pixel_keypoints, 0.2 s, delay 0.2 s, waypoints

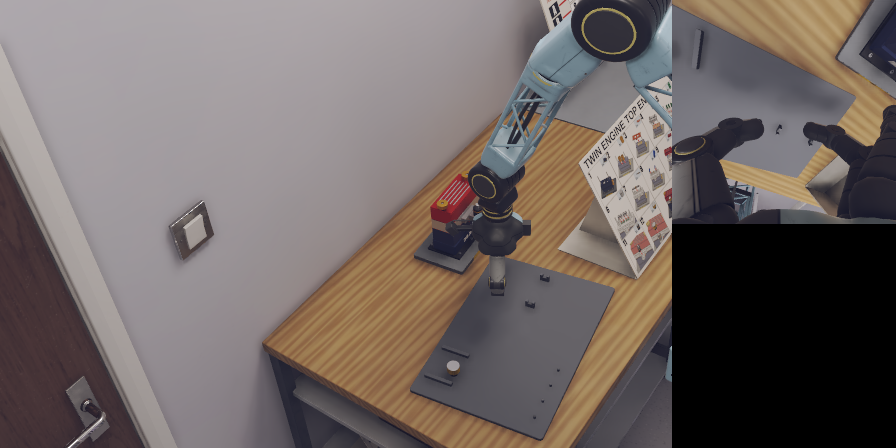R 341 104 1849, 14 71 69, 16 -70 70, 48, tips 0 -37 158, 30 124 157, 0 35 161, -30 124 157. Camera 1424, -14 -75 -65

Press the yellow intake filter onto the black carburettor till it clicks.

R640589466647668466637628470t500500500i500500500m500501500
